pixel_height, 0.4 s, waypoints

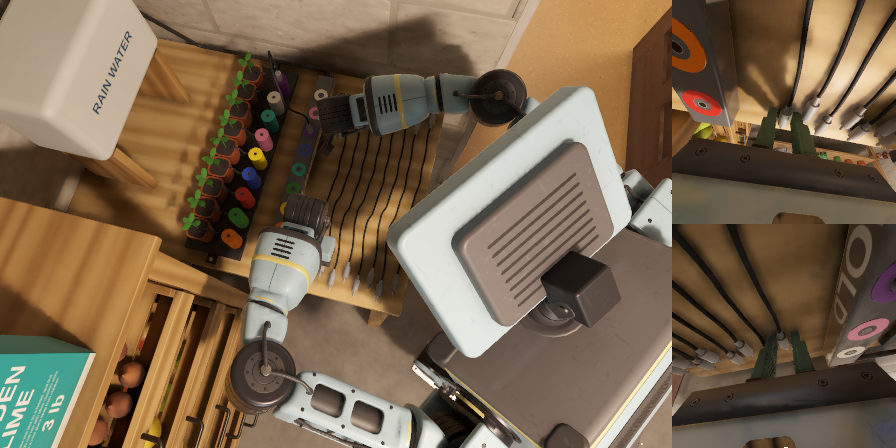R -17 1014 559, 13 86 49, -97 0 25, 21. L -117 1014 171, -8 93 -35, 97 -1 -25, 20. Base. Camera 1030, -5 96 26, 100 5 0

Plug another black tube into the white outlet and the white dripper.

R350113016500500500479 L307269016500500500480 B500500500
